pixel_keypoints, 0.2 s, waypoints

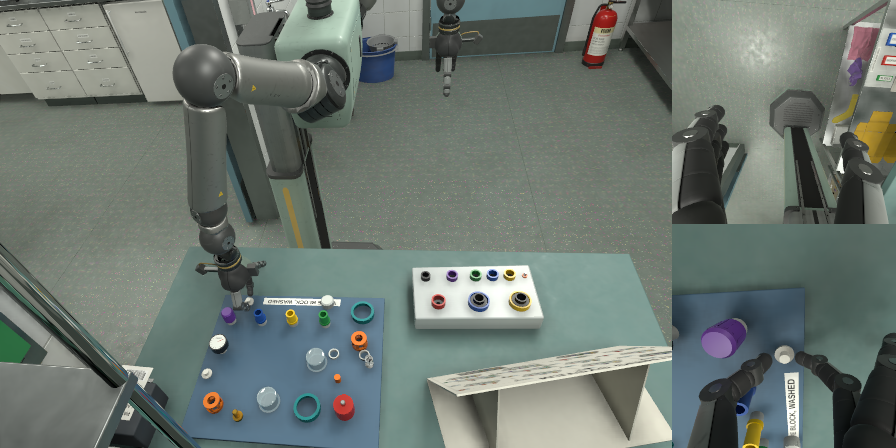R -224 189 1141, 14 69 71, 8 -73 68, 26, tips 0 -23 145, 23 103 129, 0 20 146, -23 103 129. L 339 -448 1383, 12 69 71, -14 72 -68, 126, tips 0 76 145, 23 -74 147, 0 -74 147, -23 -74 147. Base. Camera 945, -12 -69 -71

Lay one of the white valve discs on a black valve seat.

R397566500410618502413599498t500502500i500500500m500499500r500500500 L610225500609300500608265500 B500500500
